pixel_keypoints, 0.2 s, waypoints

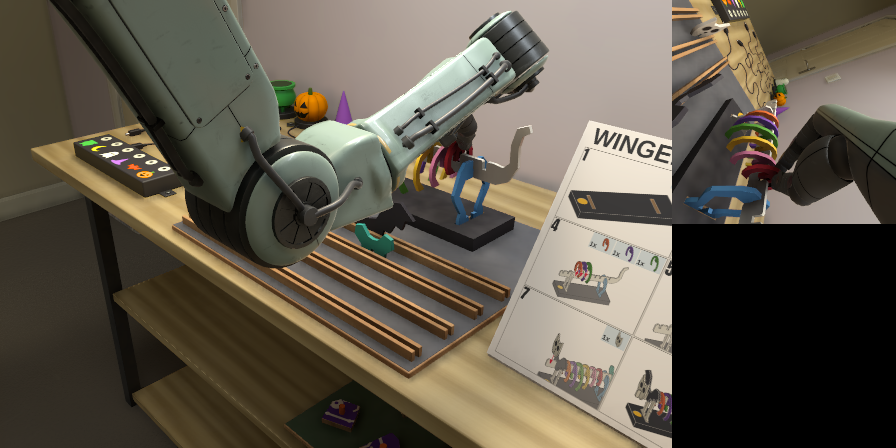R 181 -128 951, 35 49 80, -57 -56 60, 0, tips 18 45 148, 22 62 150, 8 54 75, -14 52 67. Base. Camera 464, -1 -90 -44

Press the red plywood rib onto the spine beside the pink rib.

R602298505625383504616373504t507534485i507466482m500500501r500500500 B500500500
